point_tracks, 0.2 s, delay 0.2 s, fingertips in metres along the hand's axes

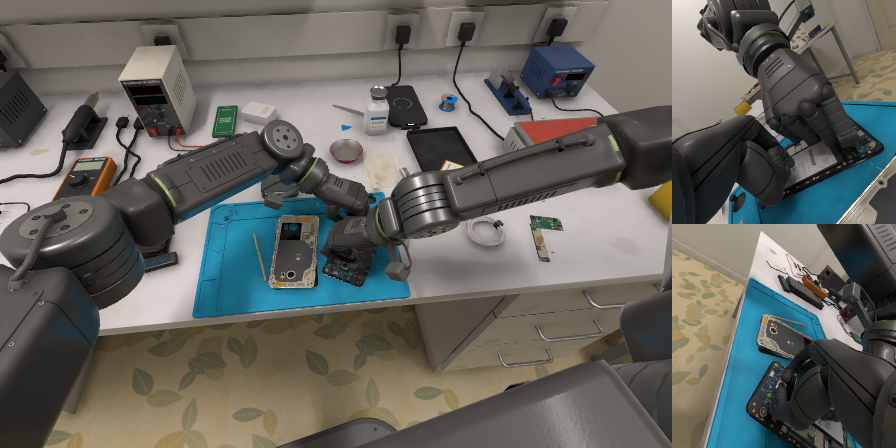R 15 72 555, -2 65 76, -92 -31 24, 2, tips 15 29 91, 15 49 91, 5 38 53, -9 36 47, -18 35 43. L 36 13 591, 25 71 66, -94 0 35, 0, tips 17 -37 67, 14 -41 105, 5 -36 62, -8 -34 55, -18 -32 50. Base. Head -17 52. Camera 493, 0 -61 -79
0: (347.3, 218.4, 0.464)
1: (350.0, 267.3, 0.552)
2: (337.9, 262.8, 0.557)
3 thumb: (0.015, 0.029, 0.091)
4 index: (0.015, 0.049, 0.091)
5 middle: (0.005, 0.038, 0.053)
6 ring: (-0.009, 0.036, 0.047)
7 little: (-0.018, 0.035, 0.043)
10: (338.9, 177.2, 0.513)
11: (349.5, 230.1, 0.595)
12: (360.0, 230.2, 0.588)
13 thumb: (0.017, -0.037, 0.067)
14 index: (0.014, -0.041, 0.105)
15 middle: (0.005, -0.036, 0.062)
16 ring: (-0.008, -0.034, 0.055)
17 little: (-0.018, -0.032, 0.050)
base: (0.000, 0.000, 0.000)
head: (-0.294, 0.910)

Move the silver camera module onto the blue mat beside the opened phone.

0: (346.9, 217.0, 0.453)
1: (349.3, 266.8, 0.542)
2: (338.1, 263.1, 0.546)
3 thumb: (0.015, 0.040, 0.084)
4 index: (0.018, 0.038, 0.085)
7 little: (-0.018, 0.035, 0.044)
10: (339.0, 181.1, 0.520)
11: (348.9, 232.9, 0.602)
12: (359.3, 233.1, 0.595)
14 index: (0.014, -0.040, 0.105)
17 little: (-0.019, -0.032, 0.051)
head: (-0.296, 0.909)
